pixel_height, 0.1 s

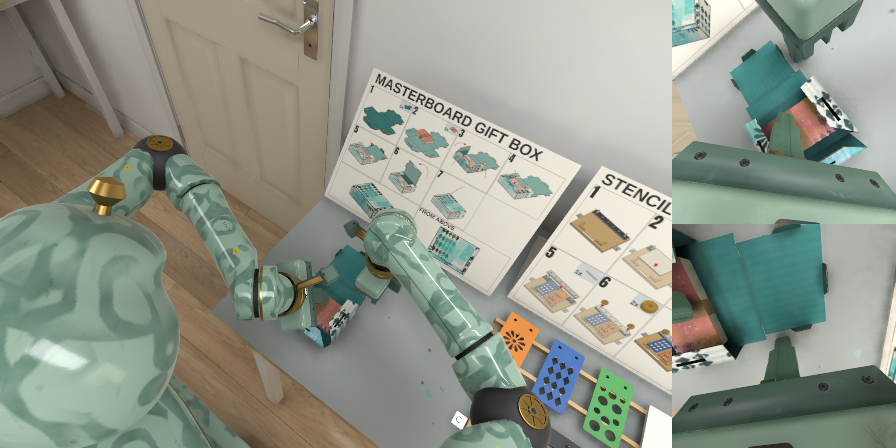R 124 736 358, 3 100 3, 59 -5 81, 0. L 14 716 335, 46 81 37, 14 34 -93, 0. Base. Camera 748, 5 82 58, 100 -6 0

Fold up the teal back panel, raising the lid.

R375292007500500500500 L321297024499500501500 B500500500
